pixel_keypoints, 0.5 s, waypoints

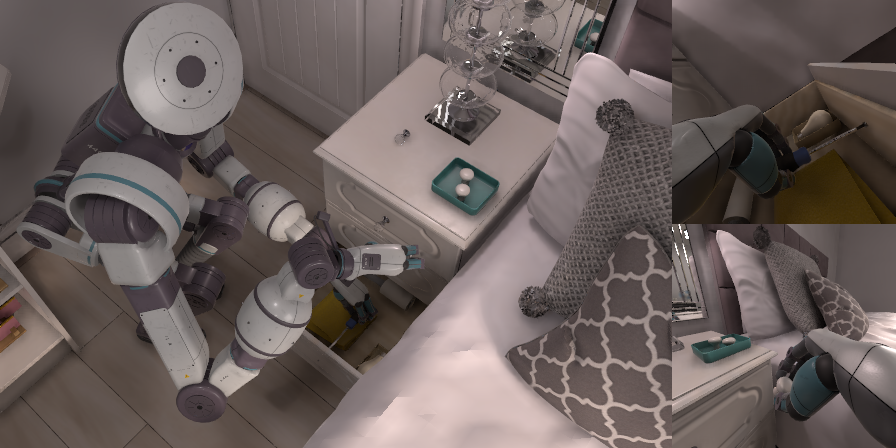R 150 70 1593, 44 1 90, 90 8 -44, 21, tips 22 37 153, 34 78 154, 8 80 154. L 65 263 2036, 23 68 70, -75 -33 57, 25, tips 21 -34 153, 33 -78 154, 10 -80 154. Base. Camera 2018, -3 -57 -82

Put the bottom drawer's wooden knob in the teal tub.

R558461463568476465579476470t503535486i497483494m500481492 L512595500516630498525636502t505461485i498517494m498517493 B500500500
